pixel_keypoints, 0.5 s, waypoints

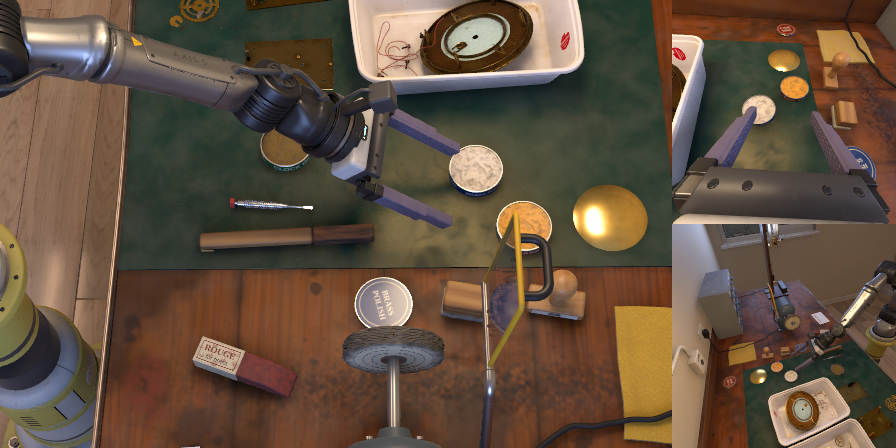R 120 -46 1215, 80 34 49, -14 90 -41, 80. Camera 1146, -5 -42 -91

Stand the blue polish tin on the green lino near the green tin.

R539346521623346521620461521
